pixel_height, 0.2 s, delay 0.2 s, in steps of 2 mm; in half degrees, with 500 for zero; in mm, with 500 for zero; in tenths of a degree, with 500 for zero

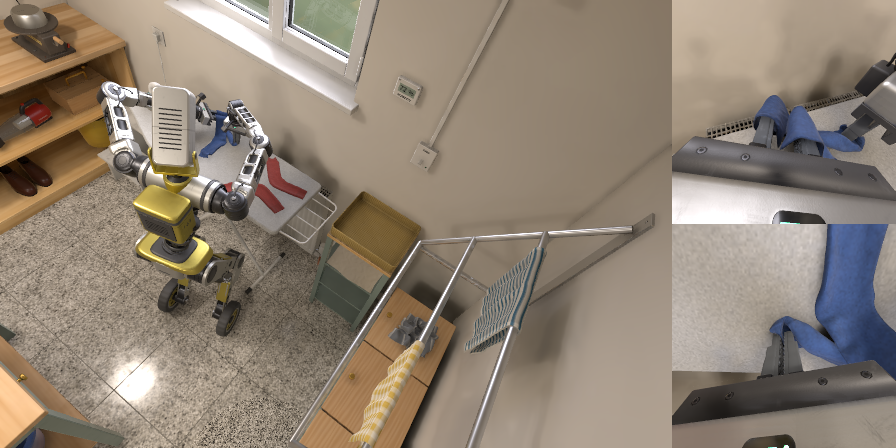R -273 1291 1383, -3 100 1, -96 -4 29, 4. L -358 1237 1482, 76 45 47, 48 10 -87, 24. Base. Camera 2195, 14 80 58, 98 -18 0

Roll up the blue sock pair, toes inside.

R248140465500494498503 L221116479500500500500
